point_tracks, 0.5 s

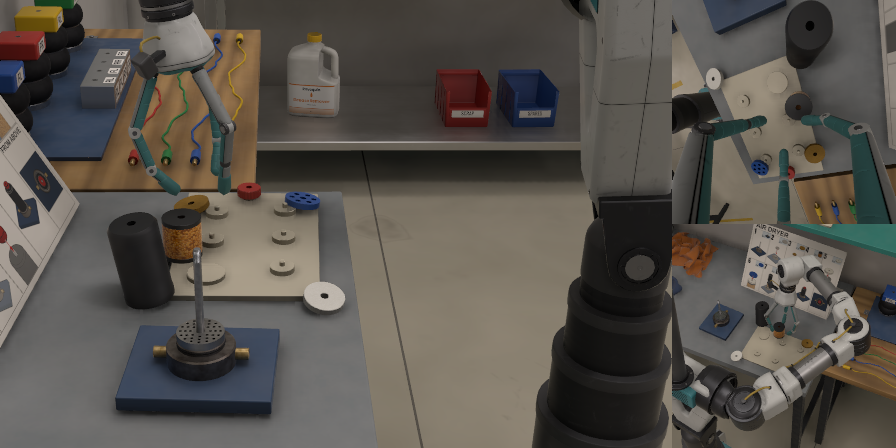R -160 -55 1227, 14 89 42, -69 -22 69, 60, tips 0 -37 199, 32 18 199, -31 18 199. Base. Camera 606, 2 -89 -45
0: (183.1, 83.9, 1.176)
1: (223.4, 184.3, 1.199)
2: (184.3, 171.8, 1.254)
3: (0.000, -0.037, 0.199)
4: (0.032, 0.018, 0.199)
5: (-0.031, 0.018, 0.199)
base: (0.000, 0.000, 0.000)

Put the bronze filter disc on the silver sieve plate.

0: (154.7, 86.6, 1.282)
1: (199.0, 176.0, 1.304)
2: (164.7, 167.7, 1.361)
4: (0.031, 0.018, 0.199)
5: (-0.031, 0.017, 0.199)
